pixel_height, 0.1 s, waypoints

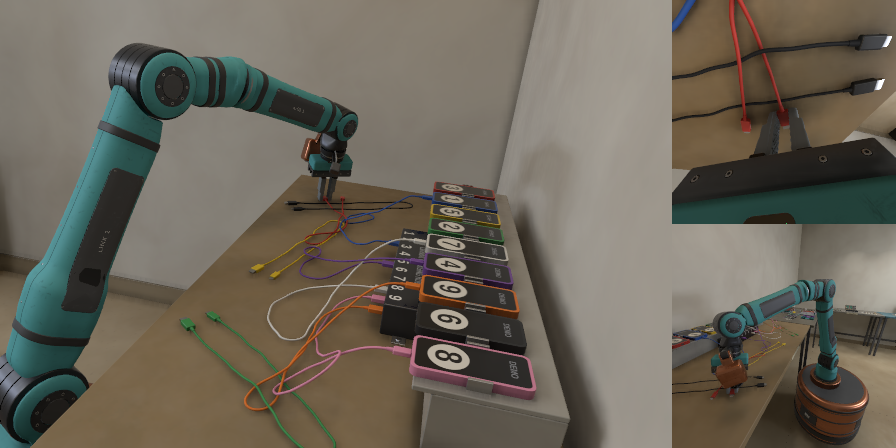R 18 496 1436, -7 98 19, -94 0 -34, 15. Camera 513, 4 37 93, 100 -10 0

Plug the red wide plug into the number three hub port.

R325184050500500501485
